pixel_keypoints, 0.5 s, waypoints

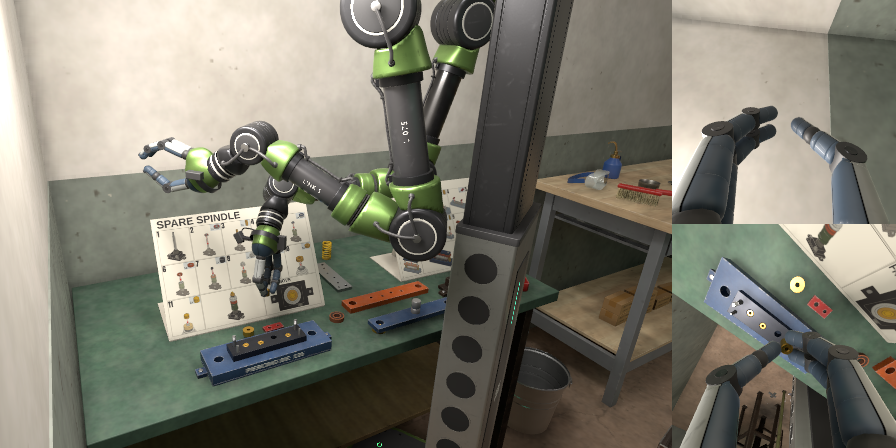R -163 150 1112, -5 96 26, 28 -23 93, 5, tips 0 -12 145, 12 10 147, -12 11 147. L -374 -124 960, -97 -17 18, -9 92 38, 15, tips 0 16 145, 12 -15 146, -12 -16 146. Base. Camera 1489, 4 -93 -37

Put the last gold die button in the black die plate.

R437585481436656496439649490t500501499i500499500m500499500 L369420500316421501314392499t500500500i500500500m500500500 B500500500
